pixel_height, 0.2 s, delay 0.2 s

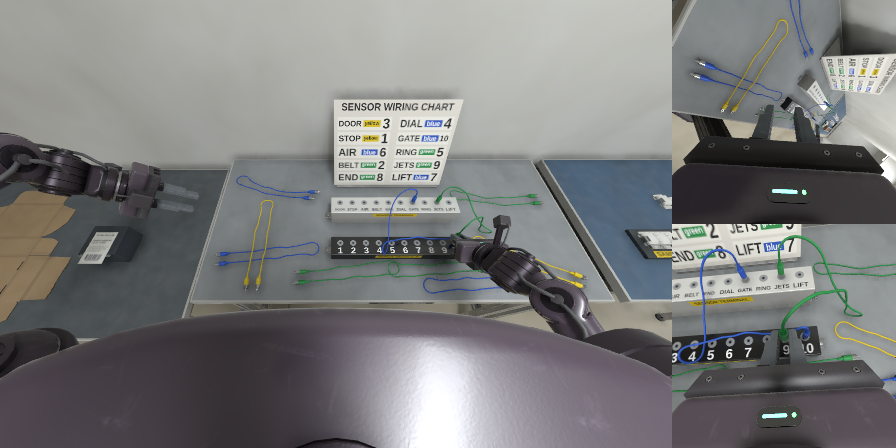R 350 578 283, 0 71 71, 100 0 0, 12. L -364 459 326, 65 72 22, 53 -65 55, 28. Base. Head 0 60. Camera 709, 0 87 50, 100 0 0

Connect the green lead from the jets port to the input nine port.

R453246100500500500488 L189201249500500500500 B500500500 E499500
